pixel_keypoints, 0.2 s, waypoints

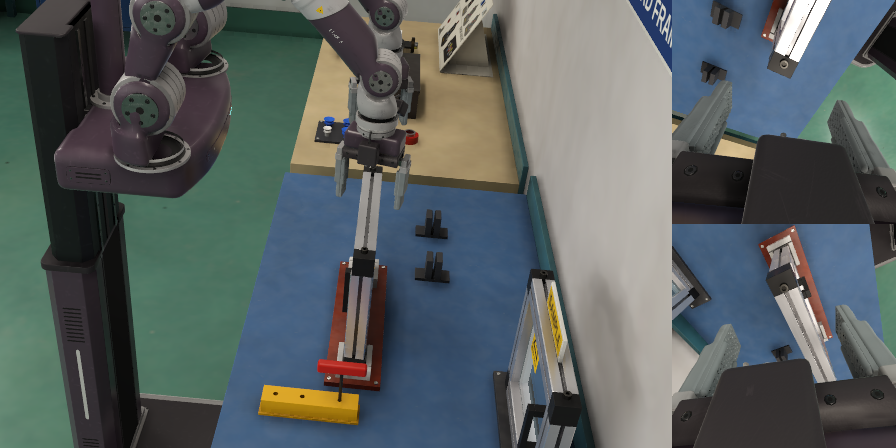R 59 -52 1482, -6 84 54, -95 -22 23, 94. L 85 -215 1733, -6 83 55, -98 4 -17, 94. Base. Camera 1191, 6 -83 -55

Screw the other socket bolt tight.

R537361500 L545258500512341500567340500 B500500500
